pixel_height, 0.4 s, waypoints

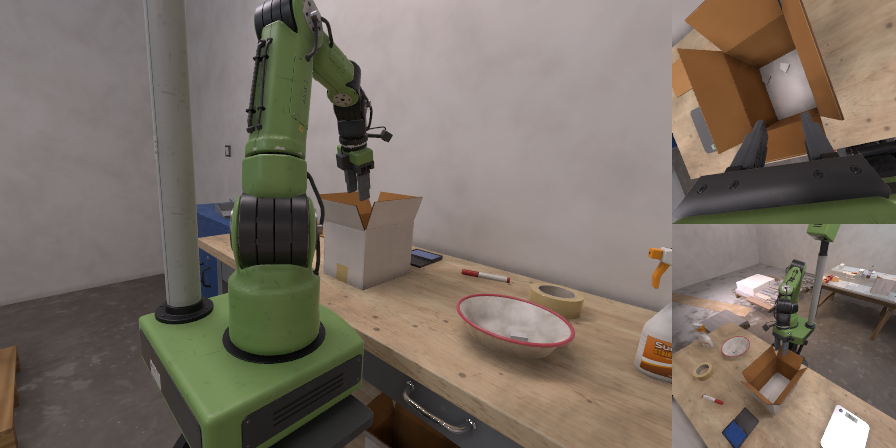R 62 98 872, 15 92 35, 51 24 -83, 48. Camera 361, 1 21 98, 100 -4 0

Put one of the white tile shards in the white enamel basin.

R375223156496504484500
